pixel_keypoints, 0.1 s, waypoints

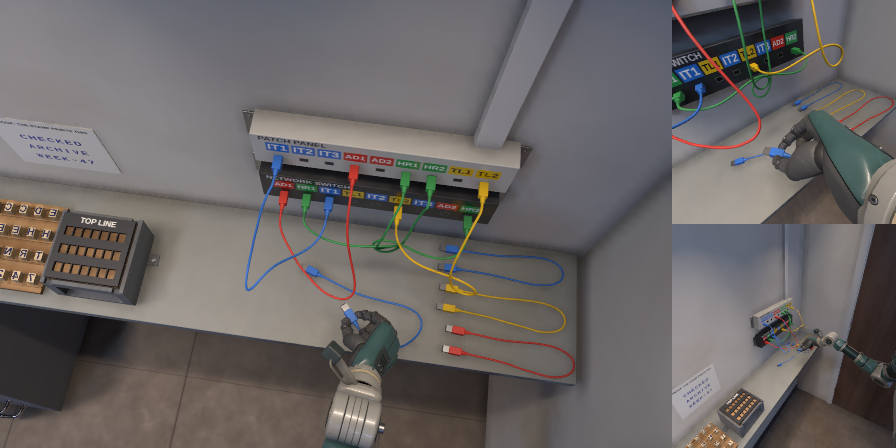R 32 167 1120, -40 -28 87, 85 -47 23, 2, tips 16 35 124, 16 59 125, 7 44 64, -10 41 57, -22 41 52. Base. Camera 2076, 0 -38 -93

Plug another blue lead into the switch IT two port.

R546689469516639475525634474t501514495i502487495m500501499r500500499l500501499 B500500500
